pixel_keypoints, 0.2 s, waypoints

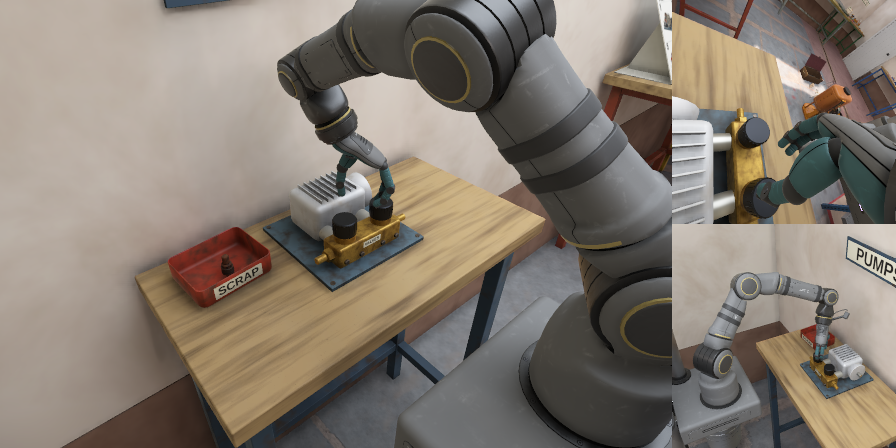R 40 -49 714, -13 79 61, 98 20 -6, 47, tips 12 9 104, 18 69 105, 3 69 106. Base. Camera 1325, -1 -81 -59

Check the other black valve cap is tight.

R520378493489473485527480496t500500500i500500500m500501500
